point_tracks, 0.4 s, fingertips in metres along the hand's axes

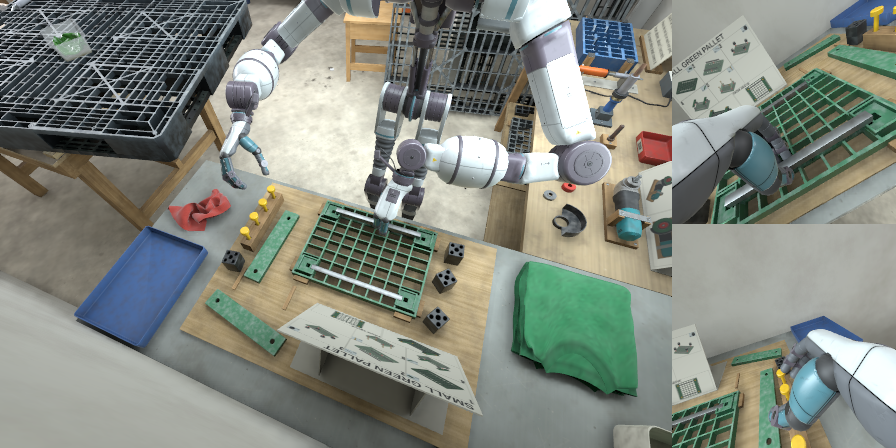R -259 -147 970, 49 82 30, -76 57 -31, 62, tips 21 17 153, 30 99 155, 6 100 154. L 155 -2 1040, 2 51 86, 40 -79 46, 10, tips 22 -40 153, 29 -71 154, 6 -71 154. Base. Camera 1726, -5 -53 -85
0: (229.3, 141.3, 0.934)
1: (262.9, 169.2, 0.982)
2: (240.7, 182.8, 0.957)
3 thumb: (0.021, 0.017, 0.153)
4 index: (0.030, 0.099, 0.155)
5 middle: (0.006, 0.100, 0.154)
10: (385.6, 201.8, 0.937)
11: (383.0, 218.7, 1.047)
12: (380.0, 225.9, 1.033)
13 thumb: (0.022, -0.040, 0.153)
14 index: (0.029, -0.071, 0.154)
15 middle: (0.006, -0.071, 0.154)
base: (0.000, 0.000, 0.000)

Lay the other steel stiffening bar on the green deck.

0: (229.4, 141.2, 0.934)
1: (263.0, 169.1, 0.982)
2: (240.7, 182.8, 0.957)
10: (385.6, 202.2, 0.939)
11: (382.4, 220.2, 1.046)
12: (380.4, 224.9, 1.037)
13 thumb: (0.023, -0.061, 0.146)
14 index: (0.030, -0.059, 0.150)
15 middle: (0.006, -0.064, 0.151)
